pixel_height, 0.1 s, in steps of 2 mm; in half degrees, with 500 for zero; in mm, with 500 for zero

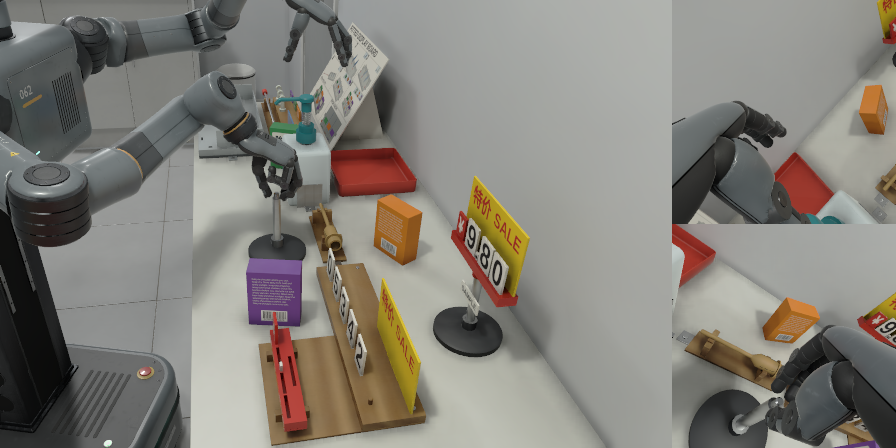R -94 535 976, 1 100 1, 100 -1 2, 15, tips 17 29 124, 25 61 125, 6 61 124, -13 42 57. L -27 333 1189, 0 100 0, -100 0 5, 96, tips 17 13 122, 29 -106 123, 6 -107 125, -18 -107 121. Camera 1483, 2 53 85, 100 -4 0

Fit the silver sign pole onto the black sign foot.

R276181486500500500528t500485500i502517500m500517500r500497507 L315056575
